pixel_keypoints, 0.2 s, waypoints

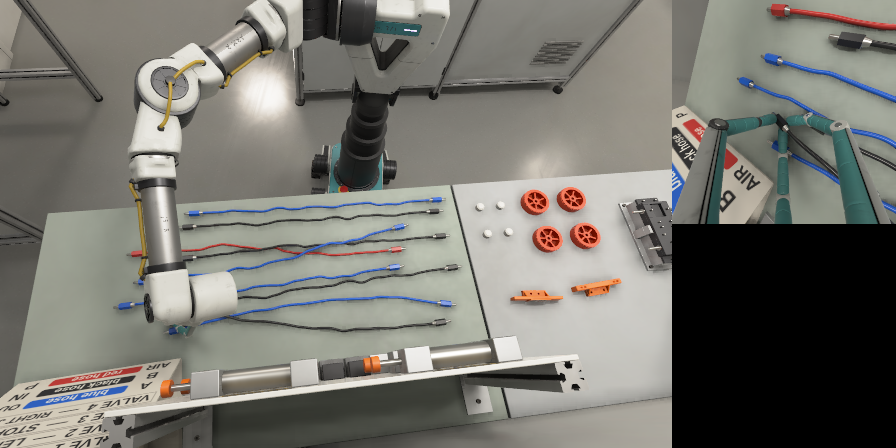R -384 212 853, -58 30 76, 82 23 53, 14, tips 0 -20 200, 10 4 198, -9 3 199. Base. Camera 904, 6 -37 -93

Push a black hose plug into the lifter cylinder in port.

R356625519332632512341633505t500512496i489496498m512497496 B500500500
